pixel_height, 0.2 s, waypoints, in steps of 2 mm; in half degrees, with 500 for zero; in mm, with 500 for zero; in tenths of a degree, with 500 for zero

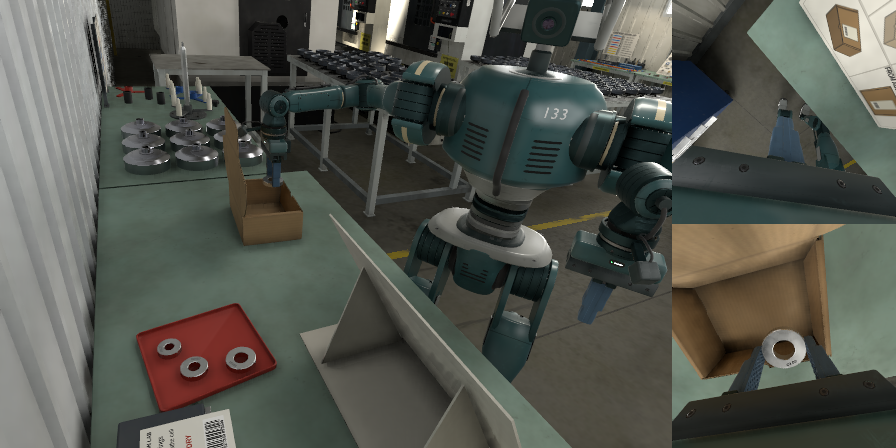R -136 490 1109, 0 100 -1, -36 1 93, 56. L 424 403 498, -1 100 0, -87 -1 50, 0. Base. Camera 1454, 4 49 87, 100 -9 0

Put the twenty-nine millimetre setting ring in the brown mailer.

R272177482500500500492 L586313525 B500500500
